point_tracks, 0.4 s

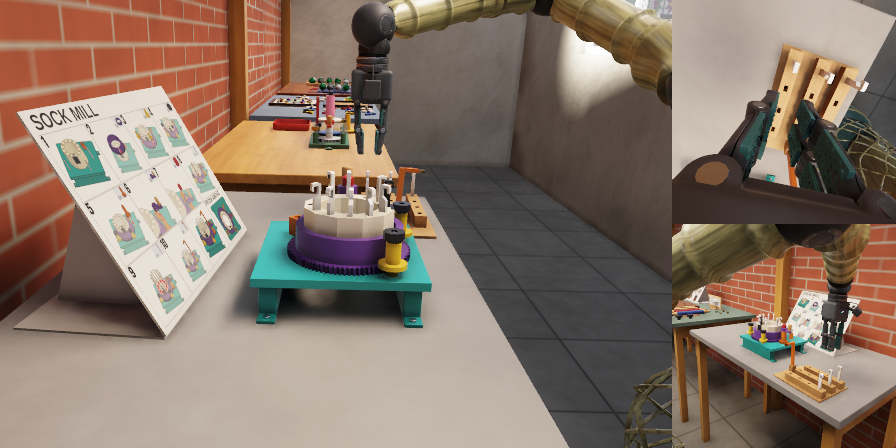R 69 -164 1187, -2 96 28, 100 2 -1, 23. Base. Camera 346, 3 -95 -30
0: (370.5, 83.1, 1.153)
1: (357.8, 142.8, 1.188)
2: (378.8, 143.3, 1.187)
base: (0.000, 0.000, 0.000)

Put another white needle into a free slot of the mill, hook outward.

0: (370.5, 99.7, 1.194)
1: (358.1, 156.8, 1.230)
2: (378.3, 157.3, 1.230)
